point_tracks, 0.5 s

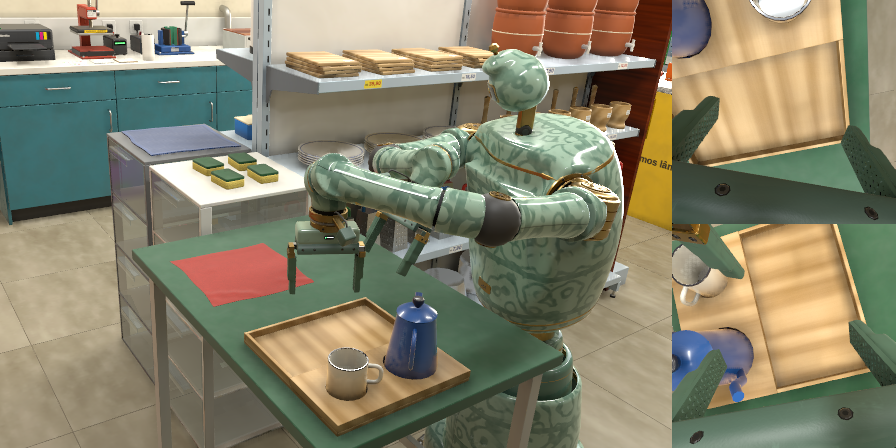R 96 65 1309, -47 88 7, -53 -35 77, 110. L -21 114 1231, -5 93 36, -99 1 -17, 110. Base. Camera 1544, 6 -92 -38
0: (413.0, 202.5, 1.300)
1: (403.9, 269.3, 1.259)
2: (365.0, 243.6, 1.359)
10: (326.6, 224.4, 1.188)
11: (288.8, 285.5, 1.220)
12: (357.7, 283.6, 1.242)
base: (0.000, 0.000, 0.000)

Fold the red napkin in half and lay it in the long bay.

0: (412.7, 202.2, 1.301)
1: (403.7, 268.9, 1.260)
2: (364.8, 243.4, 1.360)
10: (326.4, 224.0, 1.189)
11: (288.6, 285.0, 1.221)
12: (357.5, 283.2, 1.243)
base: (0.031, -0.109, -0.175)
